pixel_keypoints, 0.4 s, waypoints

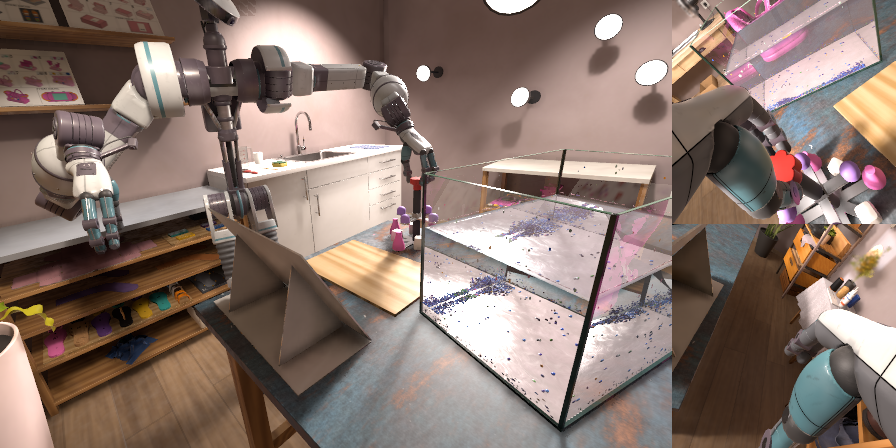R -508 20 692, 7 94 34, 47 27 -84, 119, tips 21 -14 152, 30 130 154, 6 130 155. L 280 -156 1050, 8 93 35, -59 -24 77, 38, tips 23 -28 153, 29 -87 154, 5 -87 154. Camera 470, -7 -94 -34

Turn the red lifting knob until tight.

R260434500t500500500i500500500m500500500 L580377504577429501582432505t504454482i500532489m501519494
